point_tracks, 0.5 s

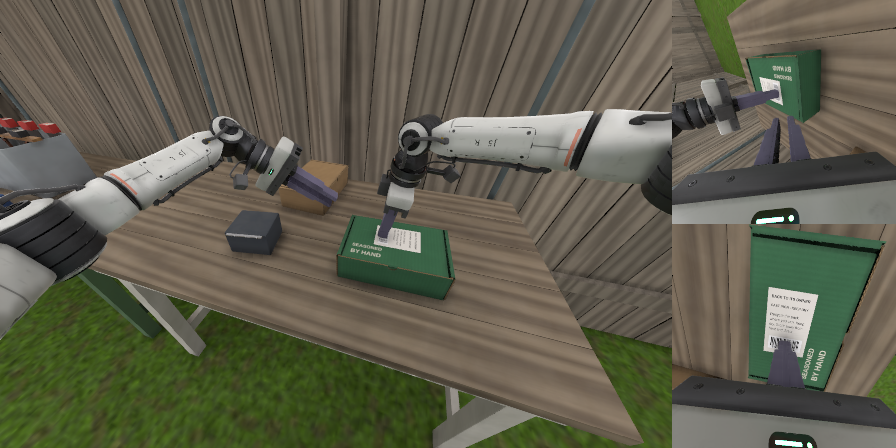R 123 21 581, -10 68 72, -27 68 -68, 0. L -16 -64 559, 80 43 41, -59 51 63, 14. Base. Camera 473, 0 -78 -62
0: (396.3, 195.2, 0.494)
1: (382.9, 228.3, 0.588)
2: (381.9, 233.7, 0.574)
10: (285.7, 171.9, 0.510)
11: (324.8, 201.1, 0.570)
12: (332.7, 193.1, 0.548)
base: (0.000, 0.000, 0.000)

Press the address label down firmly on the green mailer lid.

0: (400.5, 185.8, 0.479)
1: (386.0, 221.2, 0.572)
2: (385.0, 226.8, 0.559)
10: (286.2, 171.8, 0.512)
11: (320.8, 205.3, 0.584)
12: (337.9, 188.0, 0.537)
